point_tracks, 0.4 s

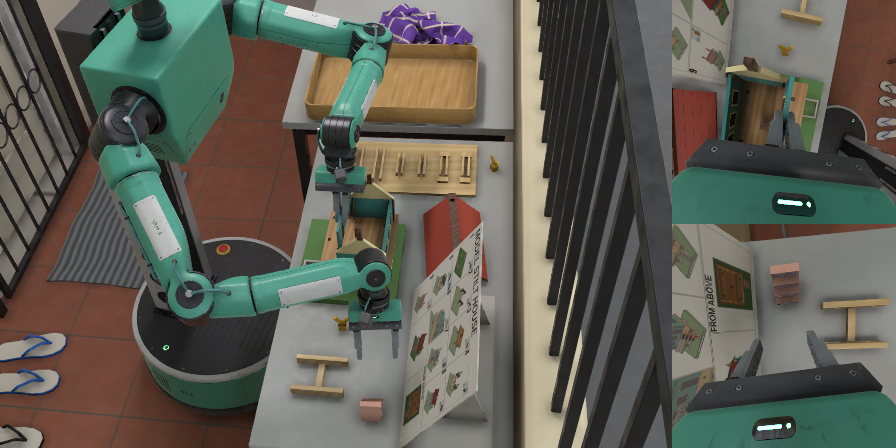R 90 279 1779, 7 89 44, -100 4 8, 66. L 13 -17 1901, 2 89 45, -98 -6 17, 5. Base. Camera 1595, -8 -67 -74
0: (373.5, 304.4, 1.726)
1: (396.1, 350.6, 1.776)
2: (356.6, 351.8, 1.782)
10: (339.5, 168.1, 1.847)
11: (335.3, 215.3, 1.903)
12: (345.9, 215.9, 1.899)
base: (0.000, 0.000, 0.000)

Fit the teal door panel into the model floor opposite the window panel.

0: (373.5, 304.4, 1.726)
1: (396.1, 350.7, 1.776)
2: (356.6, 351.9, 1.782)
10: (340.8, 179.1, 1.874)
11: (337.6, 225.3, 1.930)
12: (346.0, 225.8, 1.927)
